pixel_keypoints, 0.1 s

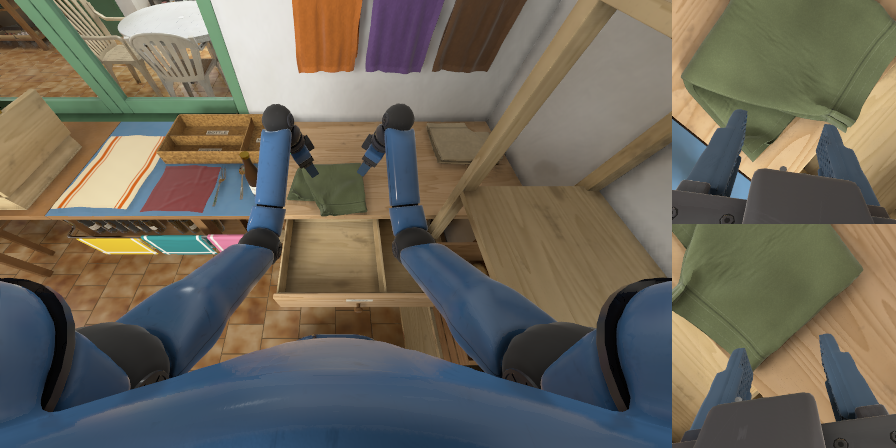R 103 -203 786, -24 26 94, 49 -80 35, 58. L -90 -198 783, 25 27 93, 48 80 -36, 60. Base. Head 0 58. Camera 1539, 0 -53 -85

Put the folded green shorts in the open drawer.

R544380502524422501534398501 L458381502478425501468400502 B527505500
